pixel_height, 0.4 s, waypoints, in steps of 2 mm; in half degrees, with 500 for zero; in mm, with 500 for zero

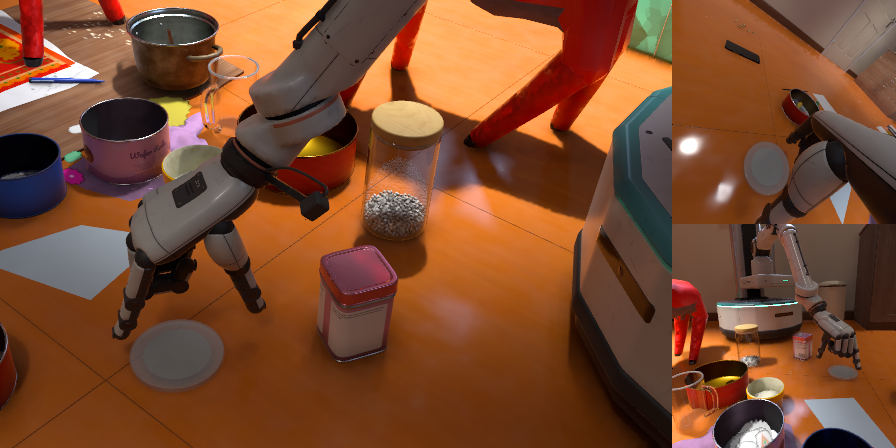R -133 656 658, 0 100 0, -94 0 -33, 97, tips 21 -16 175, 22 143 178, 9 62 106, -14 57 93, -30 56 85. Camera 713, 4 61 79, 100 -7 0

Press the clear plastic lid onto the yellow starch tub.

R179335017500500500484t500510501i500496501m500500500r500500499l500500500
